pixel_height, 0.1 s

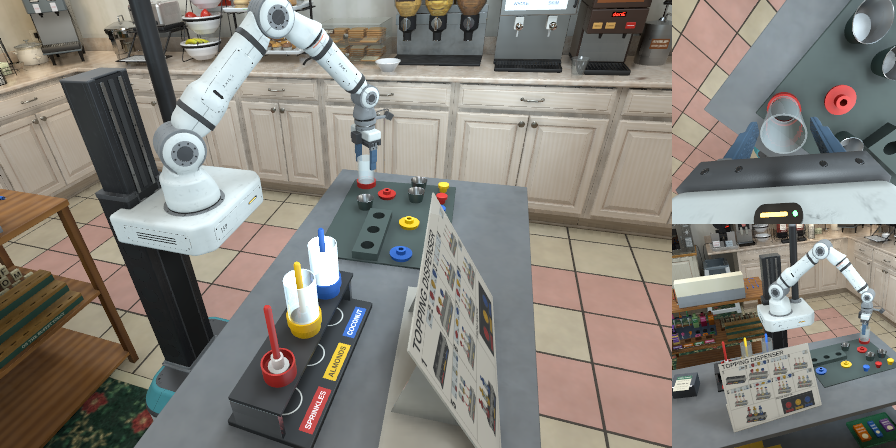R 66 596 1304, -1 100 0, 50 1 -87, 74. Base. Camera 690, -3 54 84, 100 6 0

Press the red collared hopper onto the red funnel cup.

R365161094500500500500 B500500500
